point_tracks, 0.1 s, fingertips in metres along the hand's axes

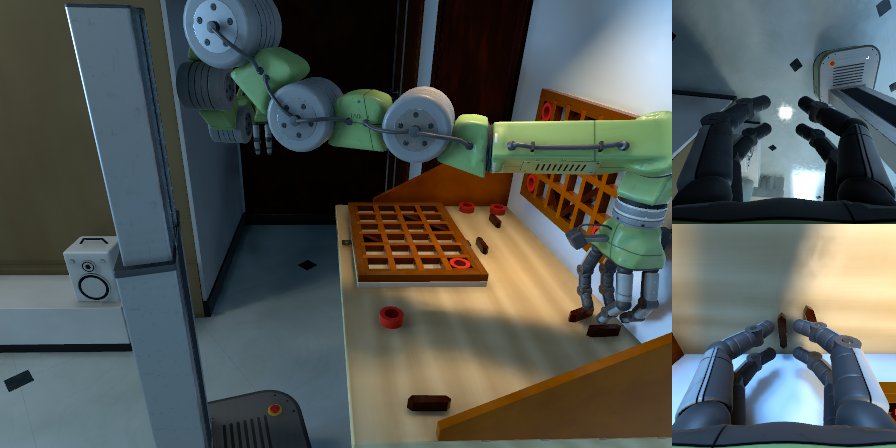R 417 129 664, 1 90 44, -6 -44 90, 19, tips 18 -18 147, 18 18 147, -18 18 147, -18 -18 146. L -239 -250 1429, -1 90 43, 11 43 -90, 30, tips 18 23 147, 18 -23 147, -18 -23 147, -18 23 147. Base. Camera 445, 1 -90 -43
0: (628.8, 237.8, 0.611)
1: (614.4, 314.8, 0.646)
2: (598.4, 299.2, 0.681)
3 thumb: (0.018, -0.018, 0.147)
4 index: (0.018, 0.018, 0.147)
5 middle: (-0.018, 0.018, 0.147)
6 ring: (-0.018, -0.018, 0.146)
10: (260.6, 110.8, 1.377)
11: (262.7, 149.6, 1.406)
12: (263.3, 145.5, 1.451)
13 thumb: (0.018, 0.023, 0.147)
14 index: (0.018, -0.023, 0.147)
15 middle: (-0.018, -0.023, 0.147)
16 ring: (-0.018, 0.023, 0.147)
base: (0.000, 0.000, 0.000)

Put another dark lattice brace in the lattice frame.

0: (632.7, 240.2, 0.610)
1: (619.2, 317.3, 0.645)
2: (602.9, 301.7, 0.680)
3 thumb: (0.018, -0.017, 0.146)
10: (260.5, 110.8, 1.377)
11: (262.6, 149.6, 1.407)
12: (263.2, 145.5, 1.451)
